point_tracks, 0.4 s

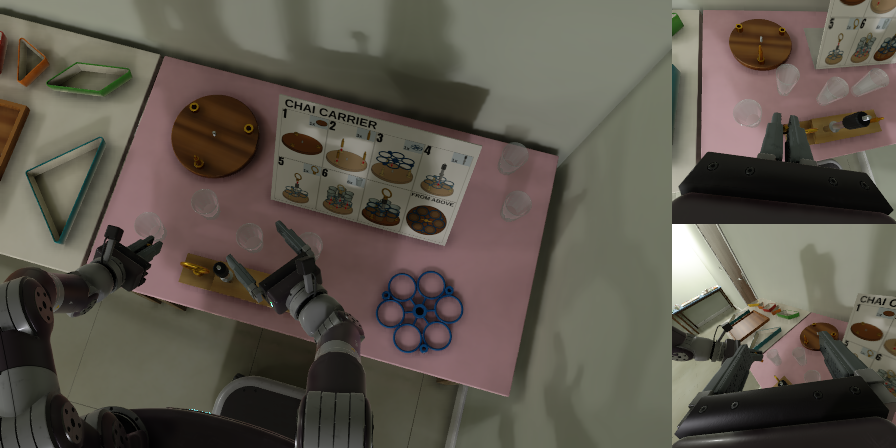R -136 39 1162, -63 -62 46, 77 -55 31, 94. L -375 45 1360, 37 -35 86, 83 54 -14, 11. Base. Camera 1510, 0 -25 -97
0: (298.8, 291.5, 1.106)
1: (230.1, 264.2, 1.144)
2: (283.1, 227.1, 1.179)
10: (112.3, 269.1, 1.257)
11: (156.9, 249.2, 1.358)
12: (145.0, 241.1, 1.363)
base: (0.000, 0.000, 0.000)

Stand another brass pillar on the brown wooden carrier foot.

0: (298.9, 291.6, 1.106)
1: (230.2, 264.2, 1.144)
2: (283.2, 227.2, 1.179)
10: (109.1, 265.9, 1.255)
11: (151.3, 244.3, 1.358)
12: (143.3, 239.2, 1.360)
